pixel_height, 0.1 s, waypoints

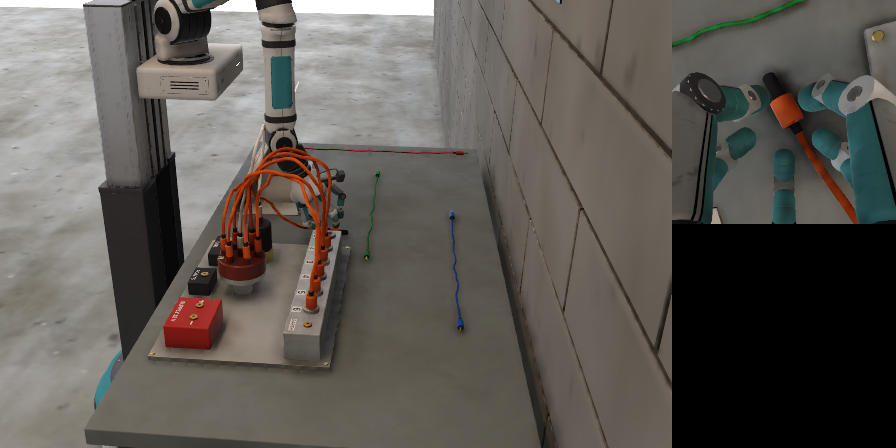R -16 794 1716, 45 89 12, -86 46 -22, 46, tips 0 -31 147, 29 -10 147, 18 25 147, -18 25 146, -29 -10 147. Base. Camera 832, 0 42 91, 100 0 0

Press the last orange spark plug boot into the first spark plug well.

R331225019500500500499t500500500i500500500m500500500r500500500l500500500 B500500500
